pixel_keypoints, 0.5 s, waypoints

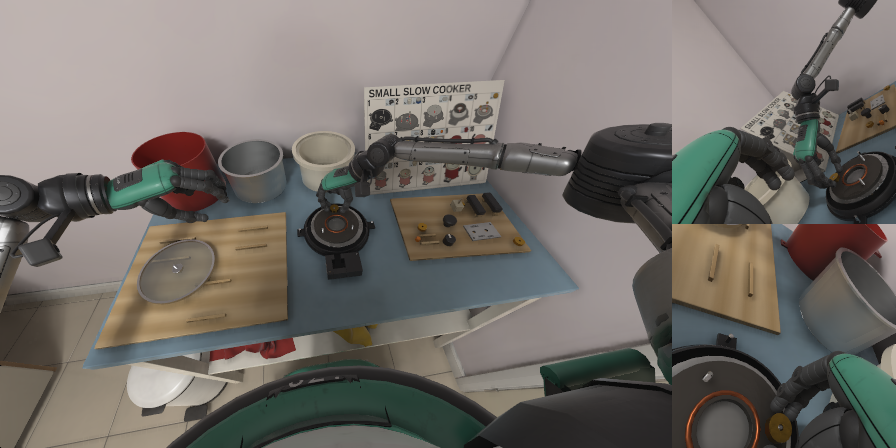R -2 -47 626, 1 61 79, -95 -25 20, 28, tips 15 26 124, 23 68 126, 7 69 125, -10 40 64, -21 39 58. L -239 -34 427, 50 28 82, -72 66 21, 46, tips 15 -16 125, 24 -77 125, 6 -77 125, -10 -40 66, -21 -39 60. Base. Head -9 48. Camera 514, 1 -62 -79

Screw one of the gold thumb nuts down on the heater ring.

R498422502506467525489479479t500500500i500500500m500500500r500500502l500500501 L297429500t500500500i500501500m500501500r500500500l500500500 B500500500
